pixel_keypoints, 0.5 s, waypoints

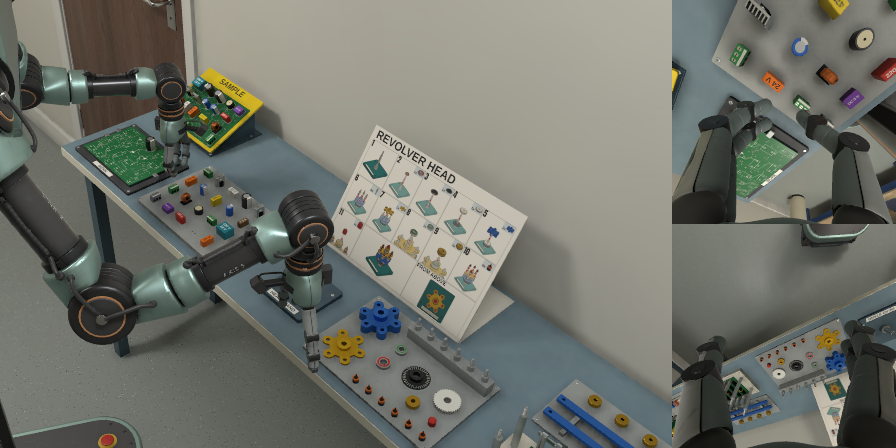R -58 175 1354, -6 77 64, -30 -62 72, 126, tips 0 -75 146, 12 74 147, -12 74 147. L -387 -143 1988, -5 75 66, -20 64 -74, 26, tips 0 22 146, 12 -21 147, -12 -21 147. Base. Camera 1245, 6 -77 -64

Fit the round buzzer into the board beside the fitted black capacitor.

R467578500476705500453611500 L359397463363469464361446466t500500500i500500500m500500500 B500500500
